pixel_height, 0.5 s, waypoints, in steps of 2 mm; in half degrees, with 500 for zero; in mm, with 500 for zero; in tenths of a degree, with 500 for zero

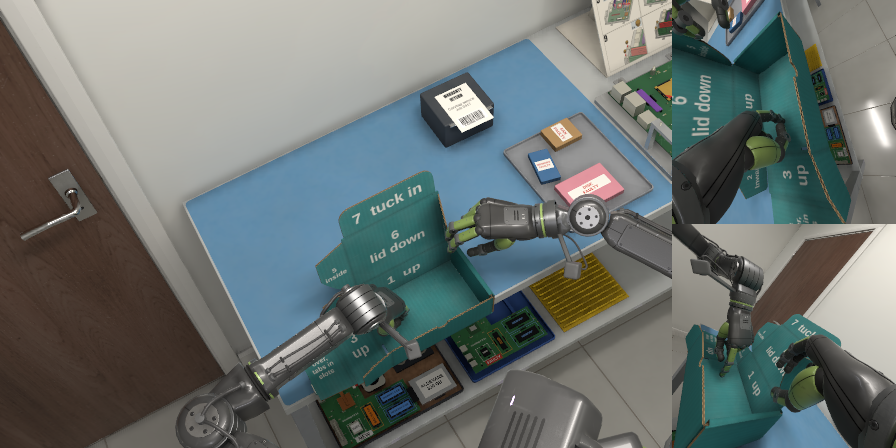R 66 1239 749, -64 77 7, -77 -64 4, 29, tips 15 25 124, 24 69 125, 6 69 125, -10 40 66, -22 39 59. L -102 1349 645, -33 94 -6, -59 -25 -77, 0, tips 33 -78 95, 28 -110 121, 6 -40 64, -10 -37 59, -22 -37 55. Base. Camera 2231, -11 83 55, 99 13 0

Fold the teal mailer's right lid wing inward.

R483244493499481499499t500500500i500500500m500500500r500500500l501500499 L375335435496499504500t501500499i501496499m500500500r500500500l500500500 B500500500
